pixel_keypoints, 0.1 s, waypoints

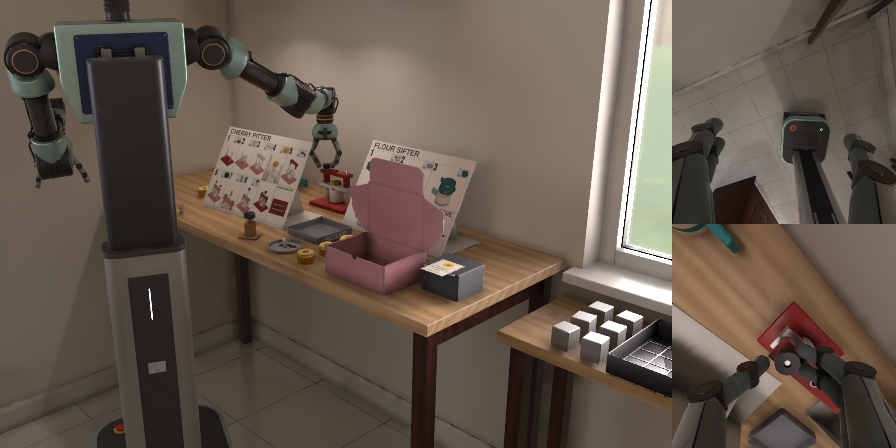R -37 -215 2620, 1 95 32, 100 -2 1, 31, tips 0 -24 145, 12 23 147, -12 24 146. L -893 -141 2413, 1 95 32, 95 -11 29, 126, tips 0 75 145, 12 -74 147, -12 -74 147. Base. Camera 796, -1 -95 -32

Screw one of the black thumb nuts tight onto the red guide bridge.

R488359500484410496494407503t500500500i500501500m500500500 L223381500251431500204437500 B500500500
